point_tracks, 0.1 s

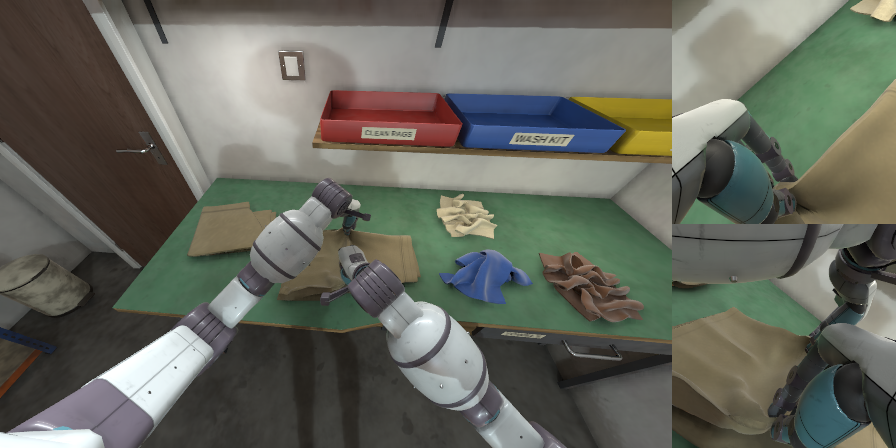R 35 157 678, -3 57 82, -13 -81 56, 0, tips 20 45 154, 31 61 154, 5 61 153. L 46 20 818, -1 71 70, -34 66 -67, 0, tips 20 -49 152, 31 -66 155, 4 -64 155. Base. Head 6 46. Camera 1469, 0 -70 -72
0: (349.7, 257.3, 0.580)
1: (347.0, 278.2, 0.672)
2: (346.0, 271.9, 0.684)
3: (0.020, 0.045, 0.154)
4: (0.031, 0.061, 0.154)
5: (0.005, 0.061, 0.153)
10: (349.4, 202.9, 0.733)
11: (346.7, 230.3, 0.811)
12: (348.4, 226.6, 0.824)
13: (0.020, -0.049, 0.152)
14: (0.031, -0.066, 0.155)
15: (0.004, -0.064, 0.155)
base: (0.000, 0.000, 0.000)
head: (0.098, 0.797)

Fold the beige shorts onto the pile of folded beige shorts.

0: (349.2, 258.7, 0.590)
1: (346.9, 280.3, 0.681)
2: (345.9, 274.1, 0.692)
3: (0.025, 0.080, 0.138)
4: (0.028, 0.039, 0.144)
5: (0.007, 0.052, 0.148)
10: (349.4, 205.7, 0.743)
11: (346.6, 232.7, 0.820)
12: (348.2, 229.0, 0.833)
13: (0.025, -0.080, 0.138)
14: (0.028, -0.043, 0.144)
15: (0.006, -0.051, 0.148)
